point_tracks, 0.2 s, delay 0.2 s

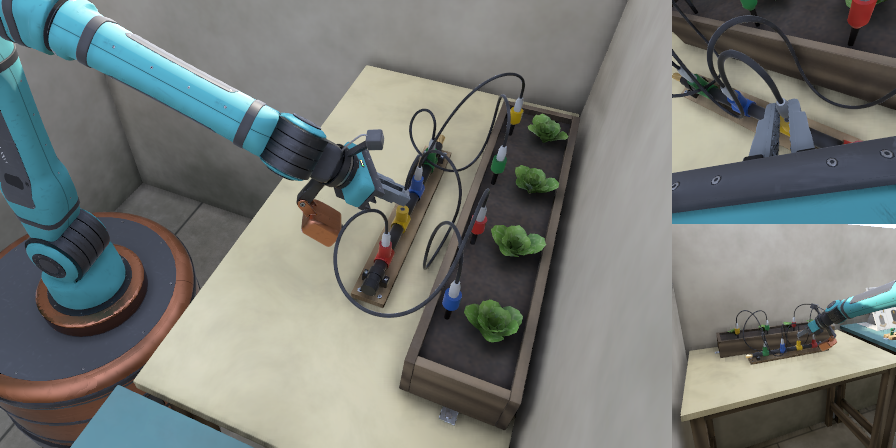R 111 -51 934, 78 29 55, 20 72 -67, 12. Camera 762, 0 -68 -74
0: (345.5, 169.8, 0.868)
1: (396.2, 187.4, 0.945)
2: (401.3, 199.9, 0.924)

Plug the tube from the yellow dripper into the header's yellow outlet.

0: (345.1, 177.5, 0.883)
1: (396.0, 196.4, 0.955)
2: (399.1, 204.2, 0.942)
